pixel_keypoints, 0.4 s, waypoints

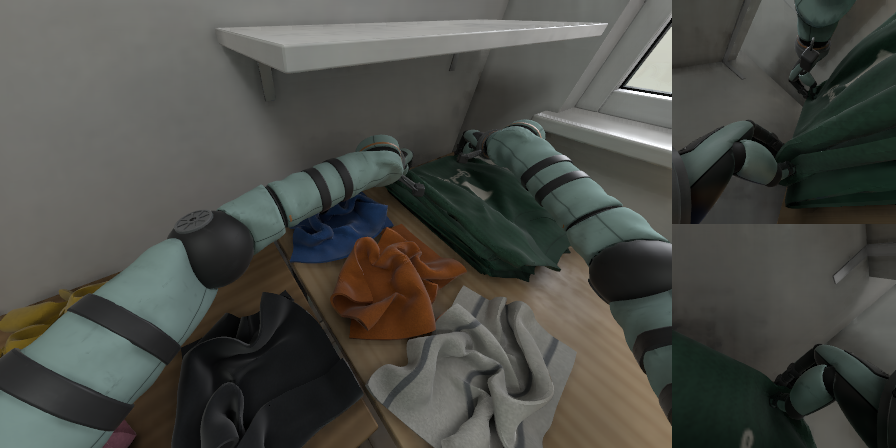R 352 -196 645, 2 32 95, 4 -95 31, 2, tips 10 28 104, 18 40 105, 3 44 108. L 166 -119 568, 22 38 90, -44 86 -26, 1, tips 12 -37 103, 17 -51 105, 5 -51 104. Base. Head 0 26. Camera 1218, 0 -72 -69

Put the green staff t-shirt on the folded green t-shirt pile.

R640356519617402518617396514t508538479i496475484m502481488 L564380520561432519563426515t506468478i499523489m500510496 B500500500
